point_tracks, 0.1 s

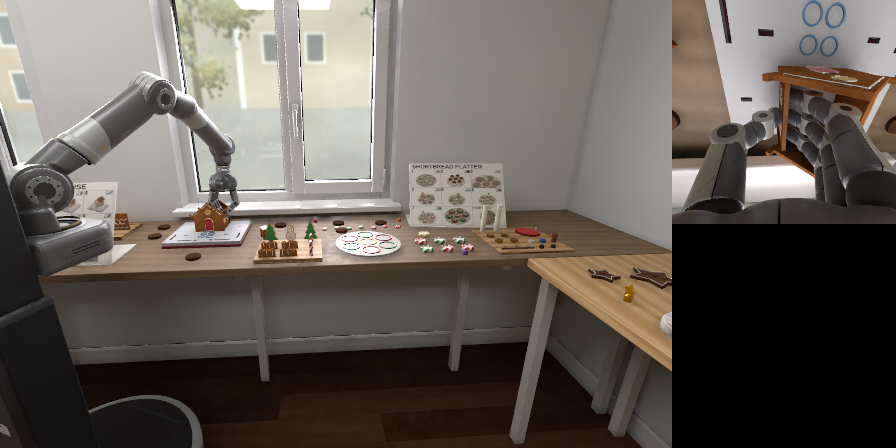R -484 -52 1465, -7 95 31, -100 -5 -8, 0, tips 0 -13 175, 30 11 178, 0 11 177, -30 11 178. Base. Camera 505, -1 -95 -32
0: (222.6, 183.8, 1.428)
1: (225.9, 211.1, 1.466)
2: (221.1, 210.9, 1.465)
3: (0.000, -0.013, 0.175)
4: (0.030, 0.011, 0.178)
5: (0.000, 0.011, 0.177)
6: (-0.030, 0.011, 0.178)
base: (0.000, 0.000, 0.000)

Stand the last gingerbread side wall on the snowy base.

0: (222.6, 183.8, 1.428)
1: (225.9, 211.1, 1.466)
2: (221.2, 210.9, 1.465)
3: (0.000, -0.014, 0.175)
4: (0.030, 0.012, 0.178)
5: (0.000, 0.012, 0.177)
6: (-0.030, 0.010, 0.178)
